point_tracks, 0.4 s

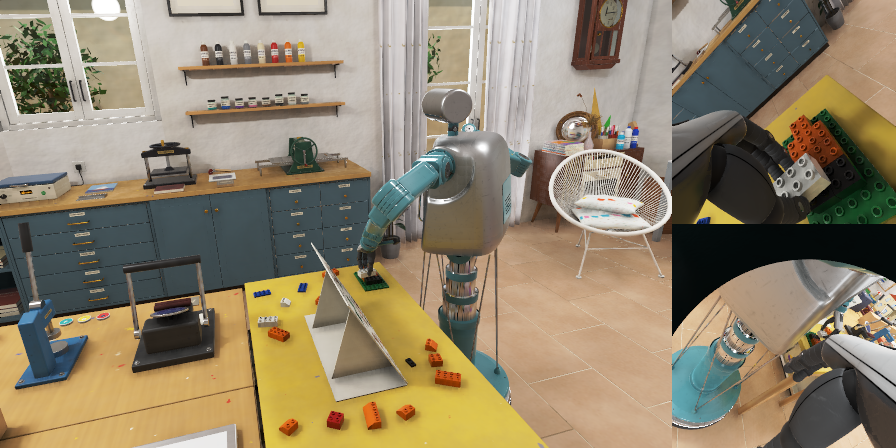R 609 -225 1990, 4 94 33, -50 31 -81, 96, tips 15 -12 123, 21 106 124, 4 106 125. L 118 176 1592, 4 95 32, 34 29 -89, 27, tips 15 -26 124, 21 -68 125, 4 -68 125. Base. Camera 756, -5 -94 -33
0: (464.3, 150.5, 1.951)
1: (465.8, 173.2, 2.037)
2: (459.8, 178.4, 1.943)
3: (0.015, -0.012, 0.123)
4: (0.021, 0.106, 0.124)
5: (0.004, 0.106, 0.125)
10: (365.4, 239.8, 1.554)
11: (368.5, 271.5, 1.571)
12: (363.4, 266.7, 1.613)
13: (0.015, -0.026, 0.124)
14: (0.021, -0.068, 0.125)
15: (0.004, -0.068, 0.125)
base: (0.000, 0.000, 0.000)

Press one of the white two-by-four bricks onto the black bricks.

0: (464.3, 150.5, 1.951)
1: (465.8, 173.2, 2.037)
2: (459.7, 178.4, 1.943)
10: (370.8, 240.6, 1.562)
11: (372.7, 271.5, 1.586)
12: (370.0, 268.0, 1.616)
13: (0.016, -0.039, 0.121)
14: (0.020, -0.059, 0.123)
15: (0.004, -0.064, 0.124)
